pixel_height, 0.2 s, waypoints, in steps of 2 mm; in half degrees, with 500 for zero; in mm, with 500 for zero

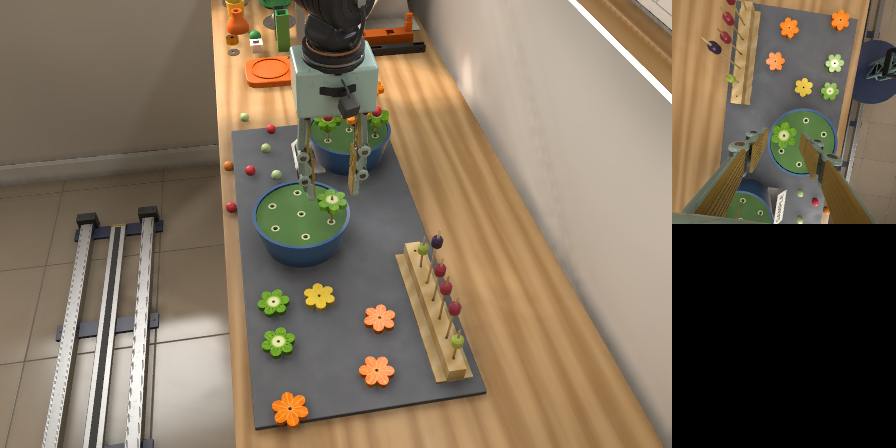R -2 677 771, 0 100 0, -99 0 -17, 62. Camera 1648, 1 71 70, 100 -1 0

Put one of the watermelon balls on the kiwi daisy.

R331179489500500500500
